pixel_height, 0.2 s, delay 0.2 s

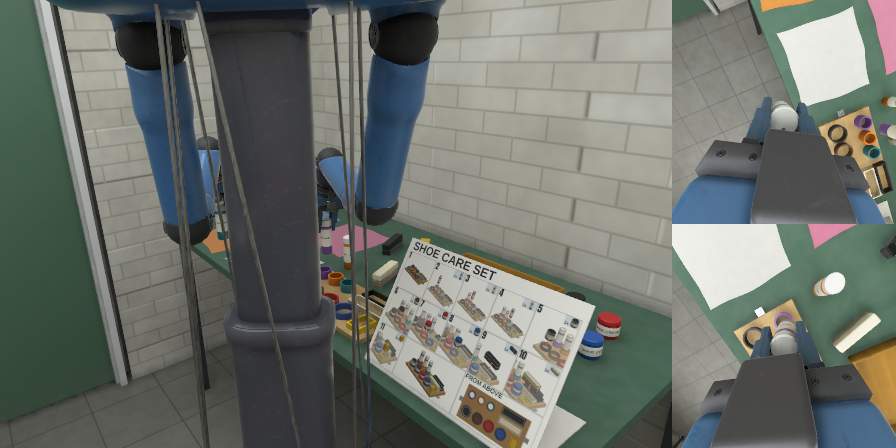R -48 501 1393, -10 95 29, 95 0 32, 33. L -353 442 1384, -4 90 44, 100 0 8, 35. Base. Camera 680, -1 33 94, 100 3 0

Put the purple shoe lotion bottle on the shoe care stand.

R321236145500499500467 L220210239500500500465 B500500500
